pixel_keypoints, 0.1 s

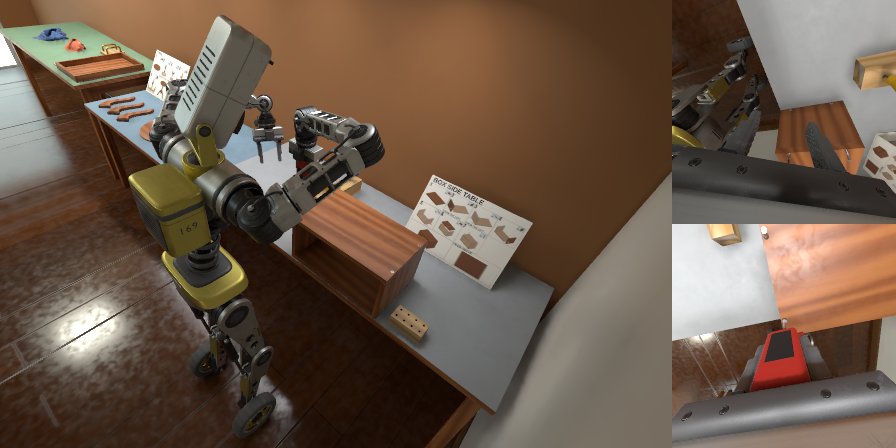R -104 -165 1178, -8 73 67, 77 48 -43, 42. L -257 -255 1364, 4 92 39, 93 -18 32, 60. Base. Camera 1780, 9 -74 -66

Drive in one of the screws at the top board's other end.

R469383506463425504474435507 L431355501444400501424404501 B500500500
